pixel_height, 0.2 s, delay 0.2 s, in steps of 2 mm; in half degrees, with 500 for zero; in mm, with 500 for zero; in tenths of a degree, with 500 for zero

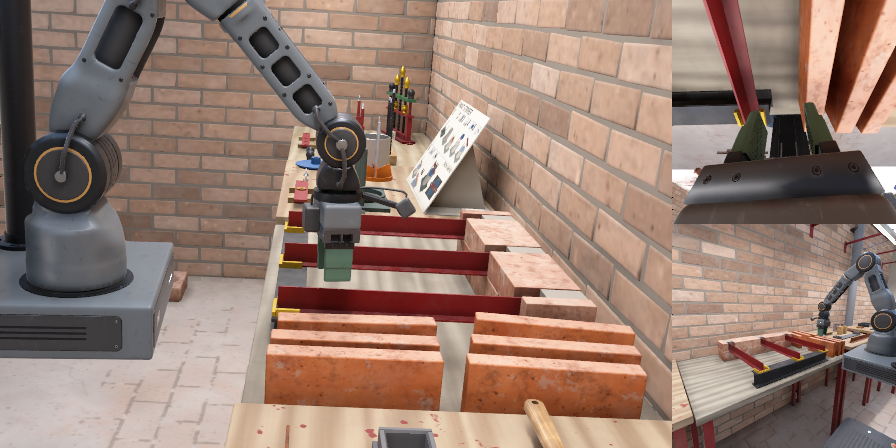R 18 368 1107, 1 100 0, 18 0 -98, 48. Base. Camera 1298, 2 26 96, 100 -6 0

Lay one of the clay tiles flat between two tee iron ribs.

R332265465500500500500 B539498442
